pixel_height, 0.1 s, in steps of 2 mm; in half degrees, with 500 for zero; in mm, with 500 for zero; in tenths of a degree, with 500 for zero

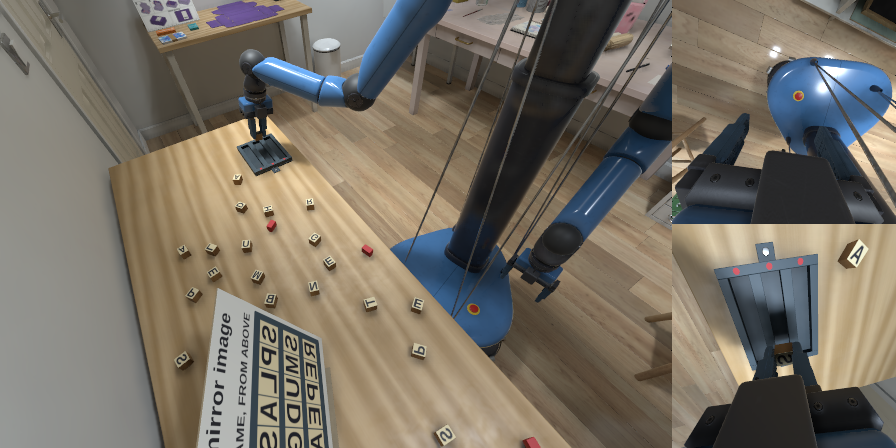R -300 591 899, -18 98 -4, -81 -17 -55, 25. L 491 823 422, 0 100 0, -67 0 74, 94. Base. Camera 1448, -4 77 63, 100 6 0

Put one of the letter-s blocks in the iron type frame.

R255131424500505502491 L521284312 B500500500
